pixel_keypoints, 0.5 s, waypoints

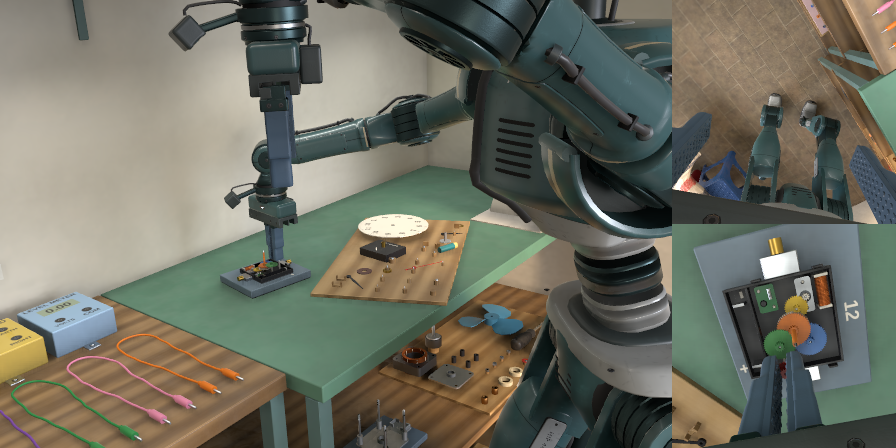R -126 62 1447, 5 95 32, -64 -21 74, 6. L -54 -66 711, 5 95 32, -3 -32 95, 110. Base. Camera 571, -5 -95 -32

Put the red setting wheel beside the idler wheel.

R435463500444546499435541502 B500500500
